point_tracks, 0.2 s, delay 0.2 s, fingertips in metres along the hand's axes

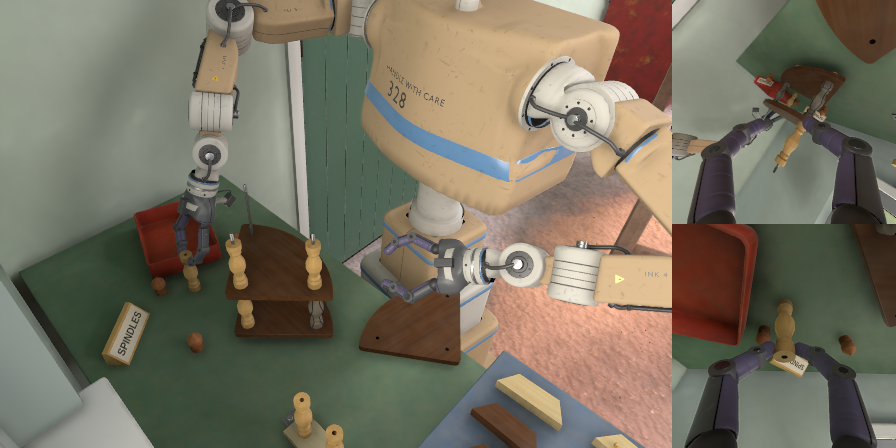R -308 65 998, -30 88 37, 70 47 -54, 18, tips 0 -17 145, 0 18 146. L 97 77 865, -80 6 59, -10 97 -23, 43, tips 0 30 146, 0 -29 146. Base. Camera 802, 0 -75 -66
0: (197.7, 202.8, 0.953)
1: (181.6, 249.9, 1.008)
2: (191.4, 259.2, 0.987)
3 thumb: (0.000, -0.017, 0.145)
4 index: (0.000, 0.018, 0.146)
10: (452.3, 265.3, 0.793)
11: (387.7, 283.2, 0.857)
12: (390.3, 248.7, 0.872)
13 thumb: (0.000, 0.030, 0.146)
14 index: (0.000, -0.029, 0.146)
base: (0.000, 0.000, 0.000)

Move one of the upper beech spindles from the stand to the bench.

0: (197.9, 202.9, 0.953)
1: (183.7, 251.8, 1.004)
2: (189.7, 257.5, 0.991)
3 thumb: (0.000, 0.001, 0.138)
4 index: (0.000, -0.009, 0.134)
10: (409.4, 231.3, 0.713)
11: (346.5, 262.2, 0.779)
12: (356.2, 230.5, 0.812)
14 index: (0.000, -0.030, 0.146)
